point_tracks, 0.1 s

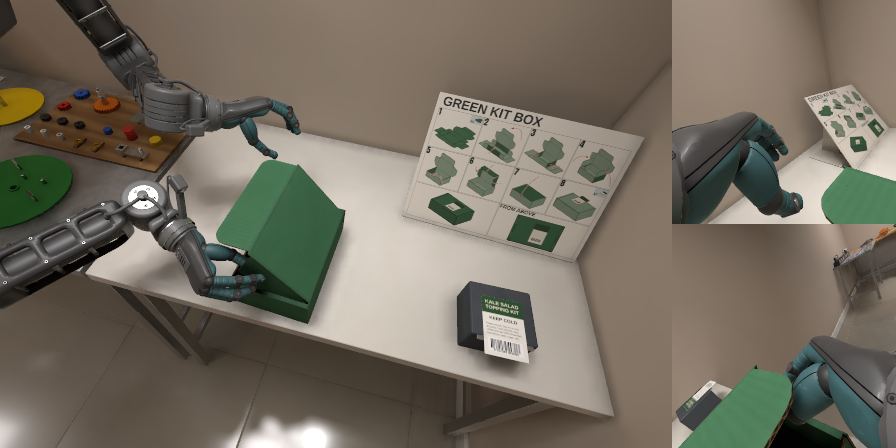R -139 93 581, 87 25 42, 7 79 -61, 0, tips 17 37 123, 21 51 125, 4 50 124, -12 49 120. L -111 -175 704, 56 51 65, -65 76 -4, 54, tips 15 -13 124, 21 -81 125, 4 -81 125, -12 -81 122. Base. Camera 1455, 7 -61 -79
0: (181.9, 262.2, 0.530)
1: (255.6, 271.0, 0.587)
2: (254.7, 281.2, 0.575)
3: (0.017, 0.037, 0.123)
4: (0.021, 0.051, 0.125)
5: (0.004, 0.050, 0.124)
6: (-0.012, 0.049, 0.120)
10: (240.3, 96.8, 0.625)
11: (270.9, 153.1, 0.702)
12: (293.9, 127.1, 0.705)
13: (0.015, -0.013, 0.124)
14: (0.021, -0.081, 0.125)
15: (0.004, -0.081, 0.125)
16: (-0.012, -0.081, 0.122)
base: (0.000, 0.000, 0.000)

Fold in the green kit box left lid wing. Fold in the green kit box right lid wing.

0: (182.5, 263.0, 0.532)
1: (255.7, 271.5, 0.590)
2: (254.9, 281.6, 0.578)
3: (0.013, 0.059, 0.113)
4: (0.019, 0.030, 0.115)
5: (0.004, 0.049, 0.124)
10: (239.9, 93.2, 0.592)
11: (266.2, 148.6, 0.688)
12: (293.0, 124.6, 0.682)
15: (0.004, -0.082, 0.125)
16: (-0.012, -0.081, 0.121)
